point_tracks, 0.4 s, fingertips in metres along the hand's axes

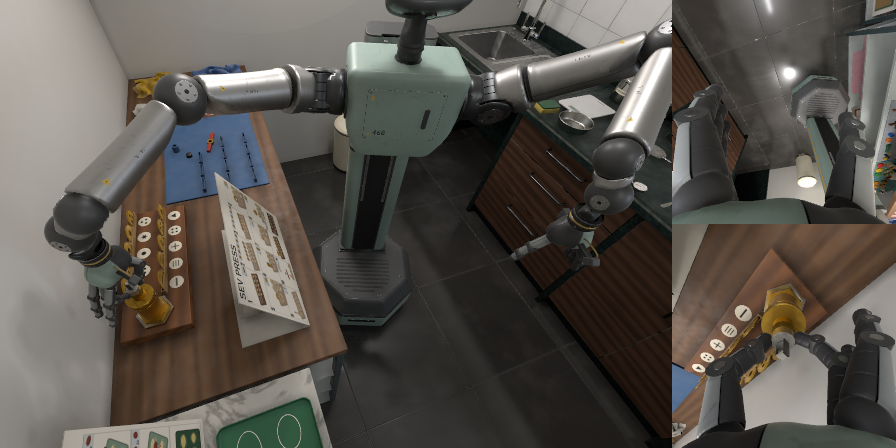R -492 155 785, -3 61 79, -39 72 -57, 23, tips 0 -22 144, 23 82 144, 0 18 146, -23 79 145. L 534 85 837, -4 61 79, -100 -4 -2, 126, tips 0 76 145, 23 -74 147, 0 -74 147, -23 -74 147. Base. Camera 1706, 4 -61 -79
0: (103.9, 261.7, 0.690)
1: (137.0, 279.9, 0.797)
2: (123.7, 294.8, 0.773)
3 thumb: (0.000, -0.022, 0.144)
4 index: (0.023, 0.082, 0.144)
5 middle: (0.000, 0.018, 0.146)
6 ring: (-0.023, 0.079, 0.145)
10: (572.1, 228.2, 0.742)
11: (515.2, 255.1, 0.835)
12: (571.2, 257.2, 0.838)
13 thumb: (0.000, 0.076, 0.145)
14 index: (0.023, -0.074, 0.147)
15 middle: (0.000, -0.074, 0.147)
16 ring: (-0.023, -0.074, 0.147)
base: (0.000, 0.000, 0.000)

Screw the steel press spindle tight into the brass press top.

0: (103.4, 261.4, 0.689)
1: (136.2, 279.5, 0.797)
2: (122.9, 295.4, 0.771)
3 thumb: (0.000, -0.023, 0.145)
4 index: (0.023, 0.081, 0.144)
5 middle: (0.000, 0.019, 0.146)
10: (571.9, 228.1, 0.742)
11: (515.1, 255.1, 0.835)
12: (571.2, 257.1, 0.838)
